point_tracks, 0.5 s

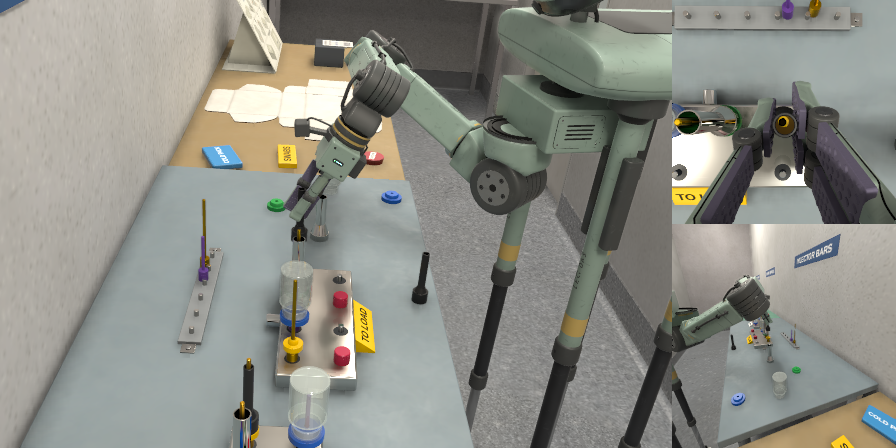R -62 -27 1202, -54 74 40, -1 -48 88, 12. Base. Camera 715, 7 -88 -47
0: (336.7, 151.2, 1.154)
1: (298.0, 211.2, 1.188)
2: (298.7, 202.5, 1.216)
base: (0.000, 0.000, 0.000)

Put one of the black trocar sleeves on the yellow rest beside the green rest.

0: (335.2, 177.6, 1.177)
1: (297.1, 235.3, 1.211)
2: (297.7, 227.2, 1.237)
